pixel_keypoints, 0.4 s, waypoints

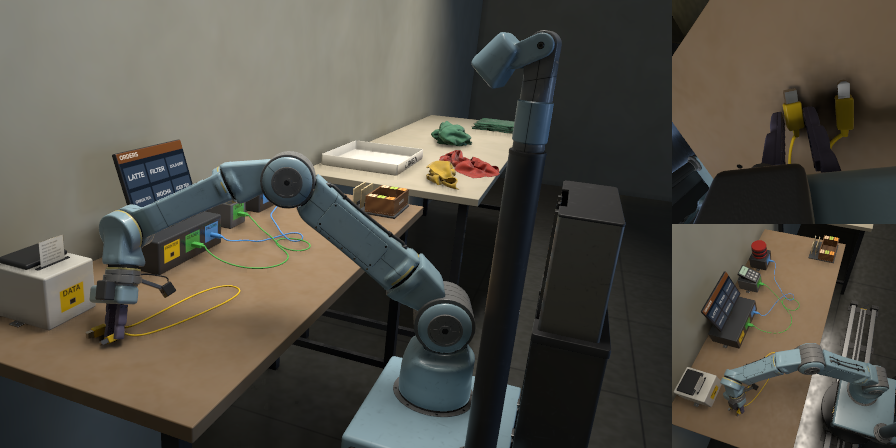R -408 202 1115, -4 99 -15, -78 6 62, 20. Base. Camera 583, 6 -95 -31

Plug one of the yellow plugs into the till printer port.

R296572486289670501278663497 B500500500
